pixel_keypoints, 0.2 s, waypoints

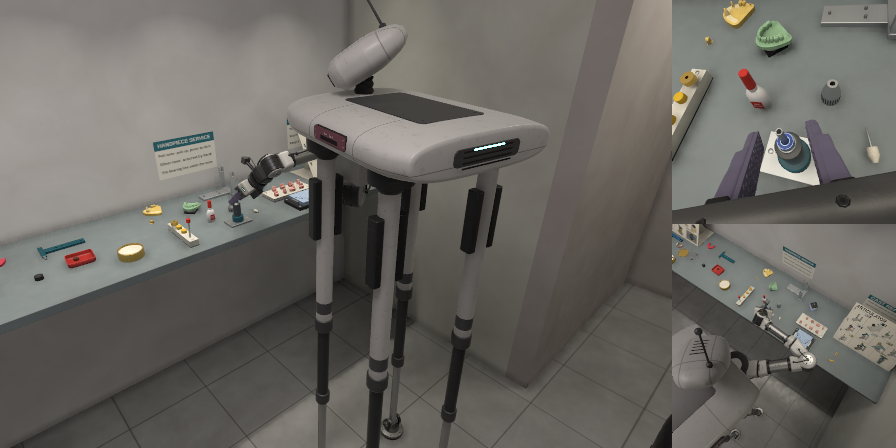R -367 -92 1620, -67 47 57, 42 -40 82, 42. Base. Camera 1595, 1 -89 -45

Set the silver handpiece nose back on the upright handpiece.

R419433497395464498405455498 B500500500
